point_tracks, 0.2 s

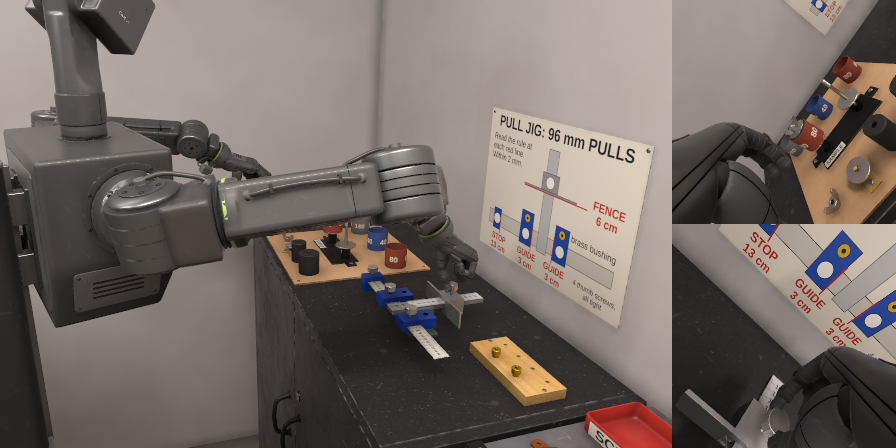R 226 116 1115, -2 95 31, 95 -7 29, 6, tips 6 25 104, 18 50 105, 5 38 58, -8 35 52, -18 34 47. L -204 -78 1443, 17 80 57, -94 30 -14, 53, tips 12 -6 104, 20 -72 105, 5 -72 106, -8 -34 56, -18 -33 50. Base. Camera 561, 2 -95 -33
0: (458.0, 223.9, 1.077)
1: (446.4, 283.9, 1.111)
2: (458.5, 282.5, 1.119)
3: (0.006, 0.025, 0.104)
4: (0.018, 0.050, 0.105)
5: (0.005, 0.038, 0.058)
6: (-0.008, 0.035, 0.052)
7: (-0.018, 0.034, 0.047)
10: (240.0, 149.5, 1.374)
11: (238.7, 196.0, 1.438)
12: (267.2, 187.3, 1.448)
13: (0.012, -0.006, 0.104)
14: (0.020, -0.072, 0.105)
15: (0.005, -0.072, 0.106)
16: (-0.008, -0.034, 0.056)
17: (-0.018, -0.033, 0.050)
base: (0.000, 0.000, 0.000)

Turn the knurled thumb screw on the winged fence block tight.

0: (457.9, 223.8, 1.077)
1: (447.6, 283.6, 1.112)
2: (457.2, 282.5, 1.118)
3: (0.014, 0.035, 0.101)
4: (0.016, 0.042, 0.102)
5: (0.005, 0.038, 0.057)
10: (240.1, 149.5, 1.374)
11: (238.8, 196.0, 1.438)
12: (267.2, 187.2, 1.448)
